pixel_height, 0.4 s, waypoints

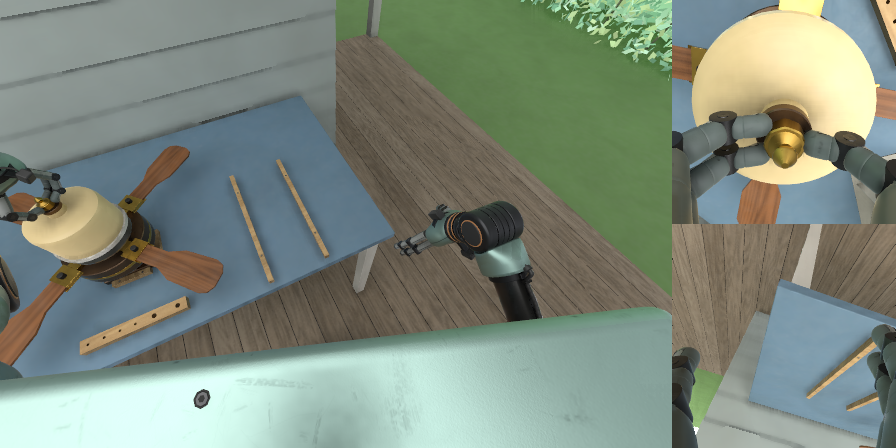R 215 579 322, -15 87 47, -71 23 -67, 126, tips 0 -75 146, 12 74 147, -12 74 147. L -667 510 343, 0 100 0, -18 0 -98, 20, tips 0 20 129, 12 -16 131, -12 -16 131. Base. Camera 800, 0 87 50, 100 0 0

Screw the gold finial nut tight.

R420228221500500500500t500500500i500500500m500500500 L048205290500545499485t500482488i500517491m500517491 B500500500
